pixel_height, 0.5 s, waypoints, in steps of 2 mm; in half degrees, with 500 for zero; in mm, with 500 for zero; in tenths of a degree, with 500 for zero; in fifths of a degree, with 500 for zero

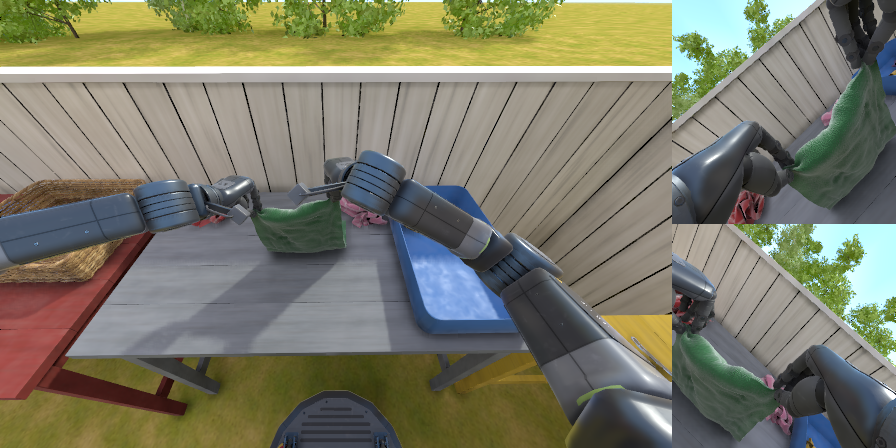R -7 324 416, -9 93 35, -24 -36 90, 0, tips 15 40 124, 22 53 126, 3 51 125, -13 47 121, -28 49 109. L -201 373 422, 10 93 34, -24 36 -90, 2, tips 12 -35 124, 22 -51 126, 9 -52 127, -13 -47 121, -28 -49 109. Base. Head 0 43. Camera 1387, 0 71 70, 100 0 0

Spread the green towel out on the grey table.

R332218511488500497500t505532482i497479489m502490494r500500500l500501500 L255230487488500503498t508463482i497522489m496513493l500500500 B500500500
